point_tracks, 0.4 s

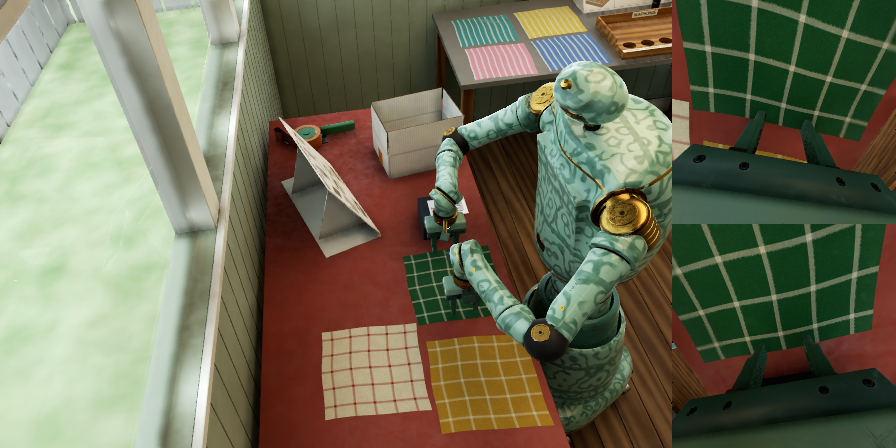R 326 70 1780, 11 71 70, -99 14 2, 50. L 349 230 1615, 12 71 70, 99 -14 -3, 50. Base. Camera 1353, -11 -71 -70
0: (444.3, 217.9, 1.696)
1: (455.1, 244.9, 1.780)
2: (431.9, 248.0, 1.781)
10: (464.9, 279.1, 1.531)
11: (476.1, 305.7, 1.614)
12: (450.6, 309.1, 1.616)
base: (0.000, 0.000, 0.000)

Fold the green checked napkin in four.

0: (444.7, 219.2, 1.700)
1: (455.3, 246.1, 1.784)
2: (432.2, 249.2, 1.785)
10: (465.1, 280.6, 1.535)
11: (476.1, 307.0, 1.618)
12: (450.6, 310.4, 1.620)
